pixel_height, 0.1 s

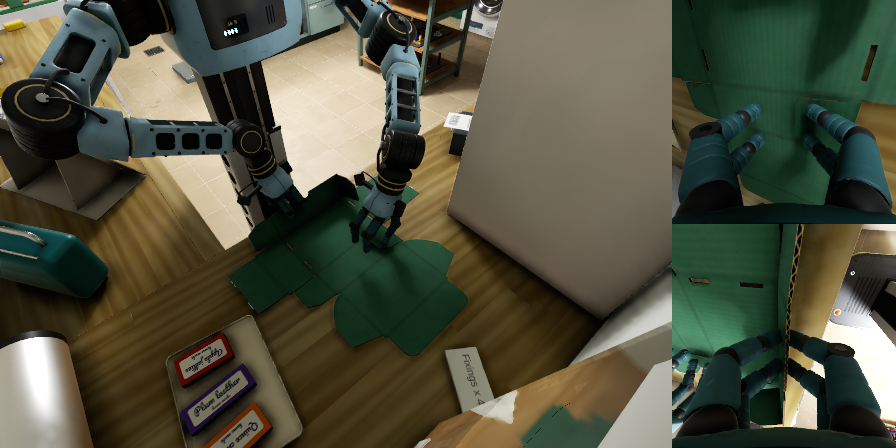R -146 610 568, 29 95 -5, -66 24 71, 0, tips 19 -7 127, 19 5 127, -19 5 127, -19 -7 127. L 40 620 481, -28 93 -24, 70 37 61, 44, tips 19 30 131, 19 -30 131, -19 -30 131, -19 29 131. Base. Camera 656, -5 76 65, 100 6 0

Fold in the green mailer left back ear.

R292211043500499500500t500517491i500468475m500468474r500534472 L375227061500500500501t500501500i500500500m500500500r500501500 B500500500
